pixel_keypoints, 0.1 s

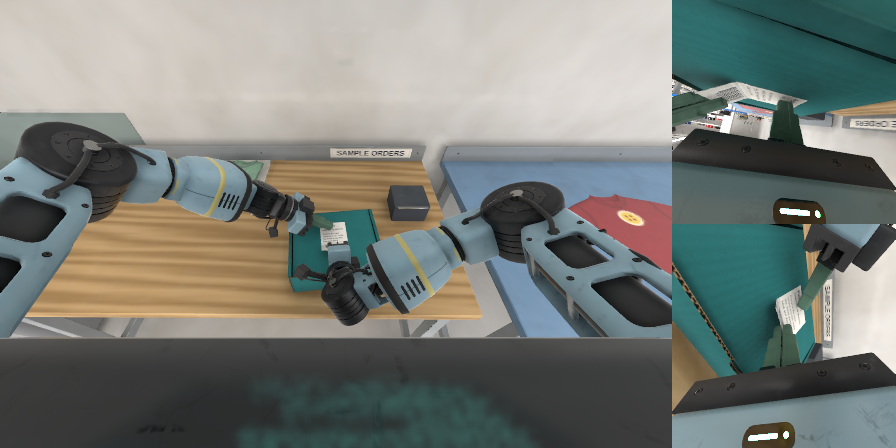R 0 68 620, -9 -33 94, -5 -94 -34, 0. L -23 3 678, 78 32 54, -13 -75 64, 0. Base. Head 0 50. Camera 625, 0 -64 -76

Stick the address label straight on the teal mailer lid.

R504572499499542501499528496 L455481506491498506492506506 B500500500
